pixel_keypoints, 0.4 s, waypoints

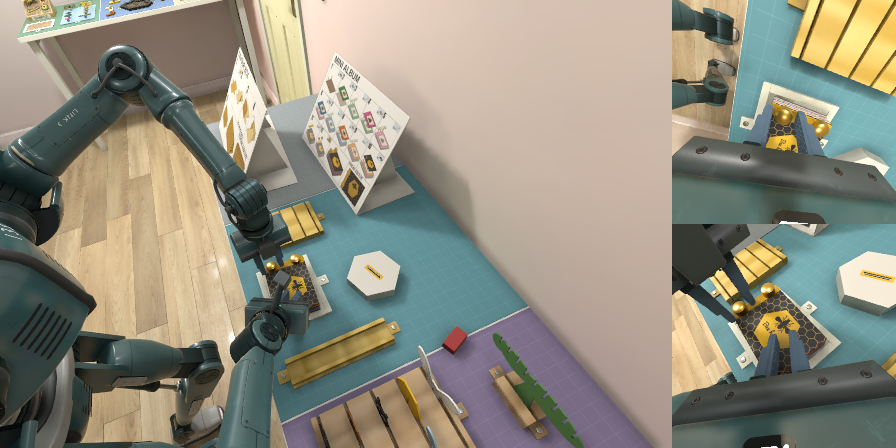R -92 152 755, 14 -16 98, 99 5 -14, 15. L -146 91 814, 8 66 75, 87 -41 27, 32. Base. Camera 711, -7 -66 -75

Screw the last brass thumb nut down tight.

R438644504447608504463610504 L422507501442553499427564502 B500500500
